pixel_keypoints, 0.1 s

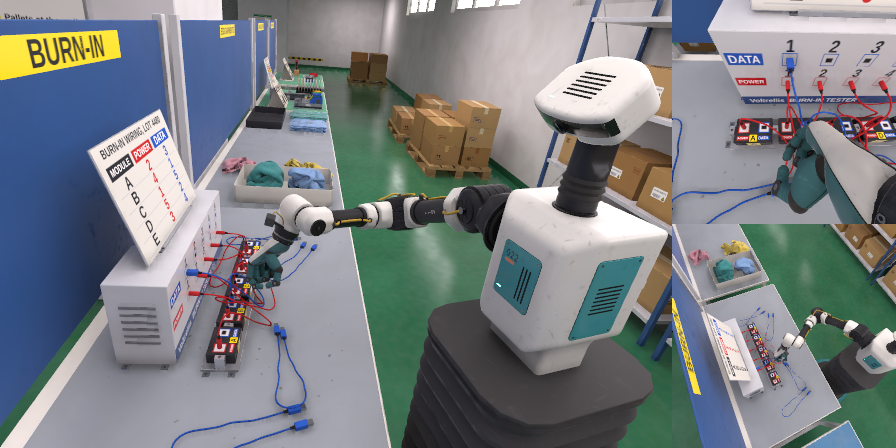R -182 173 1042, 10 99 -10, -91 13 39, 1, tips 18 34 104, 19 58 106, 6 43 73, -10 40 64, -21 39 58. Base. Camera 1619, 8 -89 -44

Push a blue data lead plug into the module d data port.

R429544473439612498430613495t500498502i499505502m500500502r500500502l500500501 B500500500
